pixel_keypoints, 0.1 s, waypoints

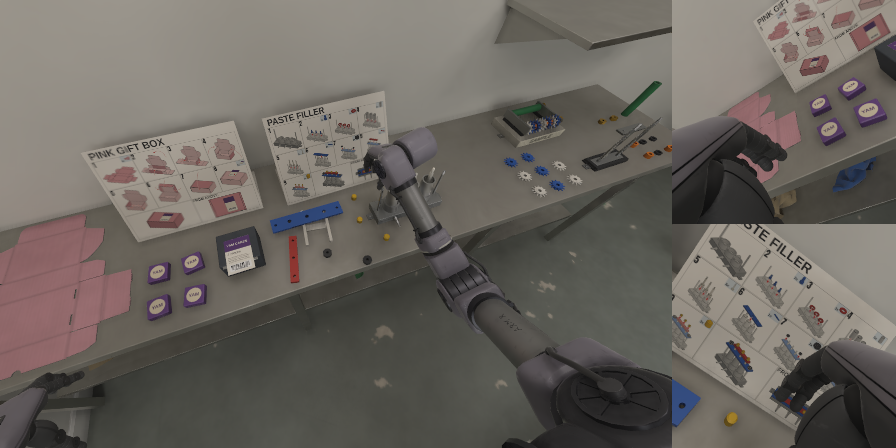R 115 -141 779, -4 52 85, -33 -81 49, 58, tips 15 10 125, 24 84 126, 5 84 125, -11 40 66, -27 38 59. L -456 327 456, 0 53 85, 56 70 -44, 96, tips 15 12 123, 26 -105 124, 5 -106 125, -16 -106 122, -40 -102 103. Base. Head -34 58. Camera 775, 0 -53 -85

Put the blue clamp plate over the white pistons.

R511395526513455520502423525t500497500i500503500m500503500r500500500l500500499 L165788500243831500236730500 B500501500 E501500
